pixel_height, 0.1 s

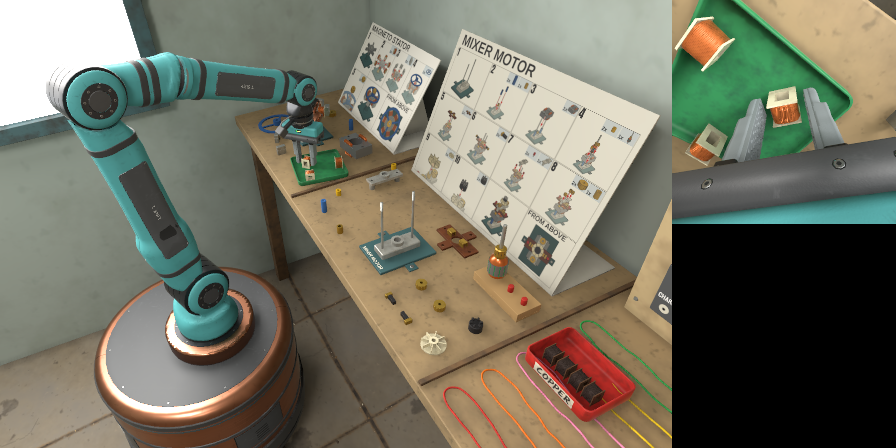R -141 772 1276, 0 100 0, -91 0 42, 38. Camera 802, -4 63 78, 100 7 0

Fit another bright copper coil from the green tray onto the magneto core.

R305158030500500500462
